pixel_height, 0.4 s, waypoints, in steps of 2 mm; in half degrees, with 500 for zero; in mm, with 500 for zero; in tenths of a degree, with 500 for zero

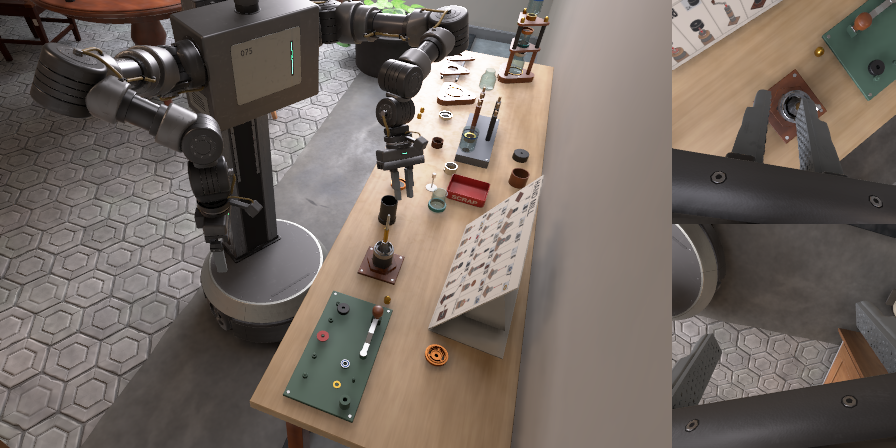R -231 803 725, 0 100 0, 10 0 -100, 110. L 198 788 908, 17 87 -47, -94 0 -34, 22. Base. Camera 1764, 2 70 71, 100 -3 0

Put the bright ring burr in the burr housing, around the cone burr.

R224246481500502500500 L427177478500467500530 B500500500
